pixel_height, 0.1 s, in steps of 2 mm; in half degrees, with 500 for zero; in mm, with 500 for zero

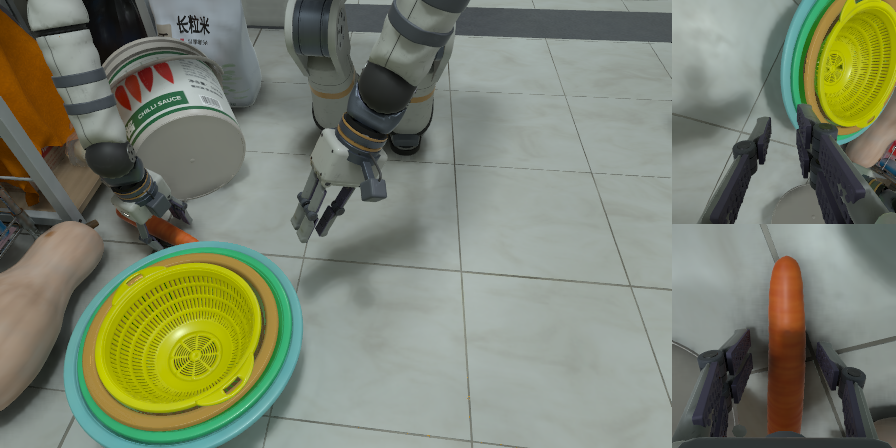R -352 683 581, 4 98 18, -50 18 -85, 65. L -46 504 435, -43 89 -17, -82 -46 -35, 25. Camera 712, -2 76 65, 100 3 0

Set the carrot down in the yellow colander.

R167228015500500500460 L313223104
